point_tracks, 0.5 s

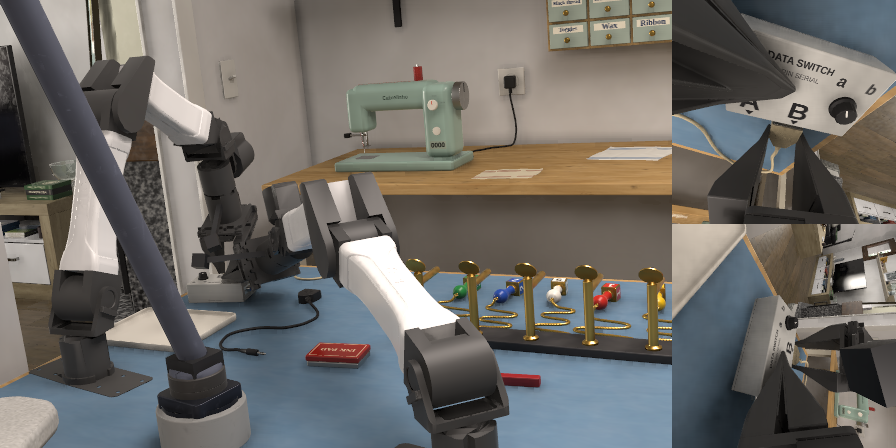R -183 88 1504, -46 27 84, -31 -94 14, 0. L -185 86 1574, 15 86 49, -98 6 21, 30. Camera 437, -10 -97 -22
0: (253.7, 258.0, 1.403)
1: (227.8, 280.8, 1.503)
2: (224.3, 269.5, 1.505)
10: (214.9, 213.0, 1.516)
11: (216.3, 272.6, 1.579)
12: (243.6, 271.3, 1.569)

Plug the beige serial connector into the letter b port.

0: (253.7, 258.5, 1.403)
1: (227.7, 280.8, 1.503)
2: (224.3, 269.5, 1.506)
10: (214.9, 213.2, 1.514)
11: (218.0, 273.1, 1.576)
12: (240.0, 272.0, 1.568)
